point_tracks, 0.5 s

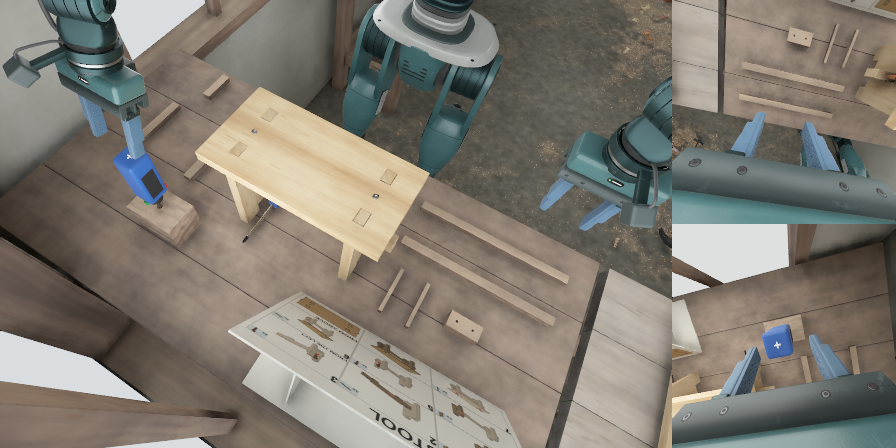R -332 -131 598, -20 64 74, -85 -48 19, 66. L 337 -19 571, -6 45 89, -85 -49 19, 50. Base. Camera 750, 6 -45 -89
0: (96.3, 62.9, 0.508)
1: (137.9, 149.8, 0.590)
2: (95.6, 124.8, 0.606)
10: (627.0, 160.8, 0.464)
11: (544.2, 198.4, 0.577)
12: (590.8, 221.6, 0.564)
base: (0.000, 0.000, 0.000)

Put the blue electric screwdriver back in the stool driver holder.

0: (110.3, -4.6, 0.543)
1: (147.7, 86.4, 0.624)
2: (107.4, 64.3, 0.640)
10: (627.1, 160.2, 0.463)
11: (544.3, 198.0, 0.577)
12: (590.9, 221.2, 0.564)
